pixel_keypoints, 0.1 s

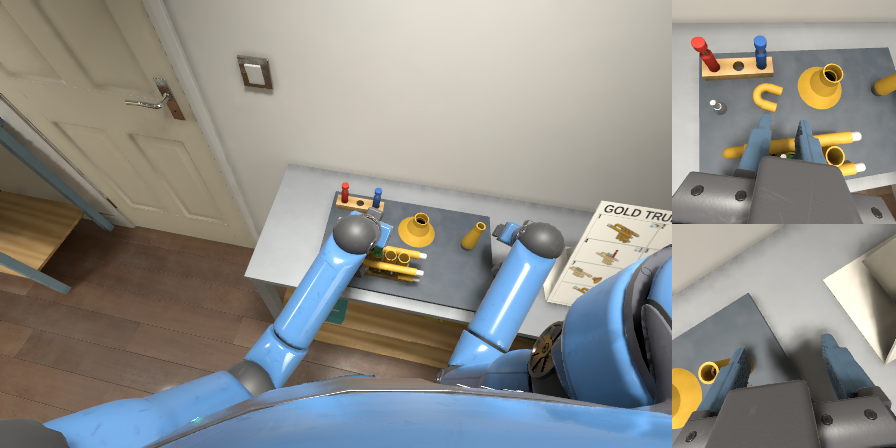R 462 42 805, 32 3 95, 83 48 -30, 80. L 102 4 768, 31 -7 95, 89 39 -26, 29. Base. Camera 831, 0 -54 -84

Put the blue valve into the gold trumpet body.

R687524502657509501695537501 L530479546550482538529470541 B500500500
